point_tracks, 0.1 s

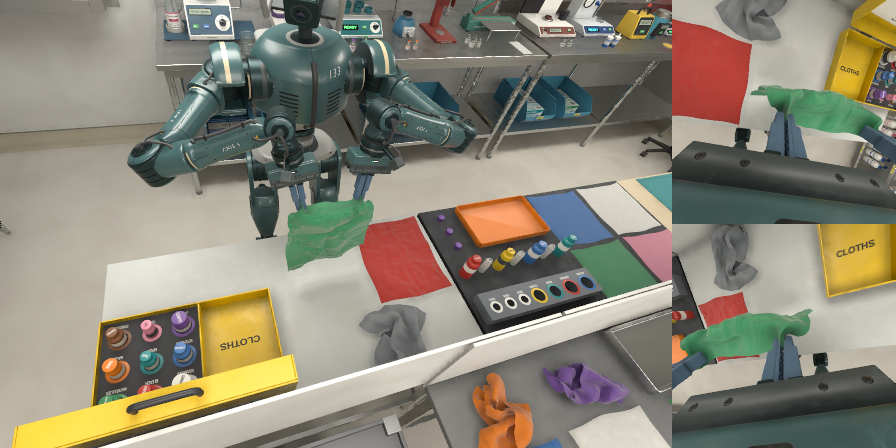R -87 -49 848, 13 74 66, -95 28 -13, 2. L 59 -75 890, -22 80 55, -91 4 -42, 2. Base. Camera 961, 13 -62 -77
0: (288.9, 160.7, 0.769)
1: (303.9, 201.8, 0.849)
2: (295.0, 204.2, 0.846)
10: (371.3, 150.5, 0.823)
11: (354.3, 193.6, 0.885)
12: (362.0, 193.6, 0.894)
base: (0.000, 0.000, 0.000)

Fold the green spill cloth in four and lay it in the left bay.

0: (288.7, 155.3, 0.761)
1: (303.6, 197.5, 0.841)
2: (295.2, 199.8, 0.838)
10: (371.6, 146.0, 0.815)
11: (354.9, 189.9, 0.877)
12: (362.1, 189.9, 0.886)
